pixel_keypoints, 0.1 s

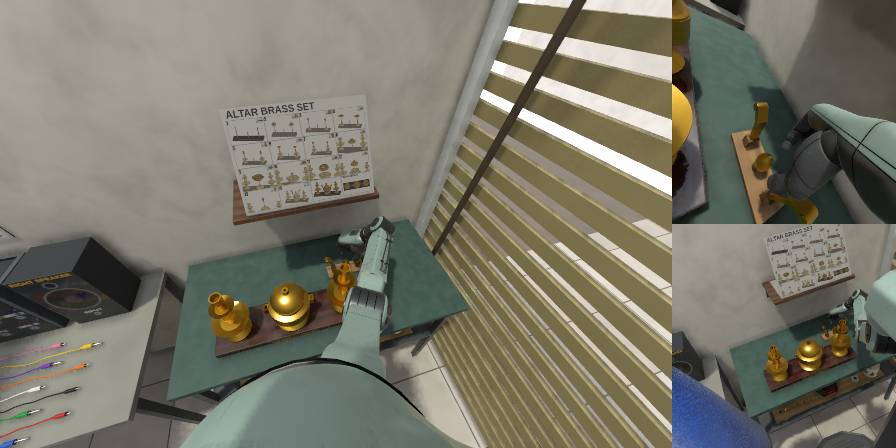R 53 136 1041, 0 69 72, -82 -41 39, 29, tips 20 23 149, 20 89 150, 8 52 90, -13 48 80. Base. Head -12 46. Camera 936, 0 -69 -72

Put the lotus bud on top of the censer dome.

R511524507513553510506547505t500505500i500495500m500500500r500500500 B500500500
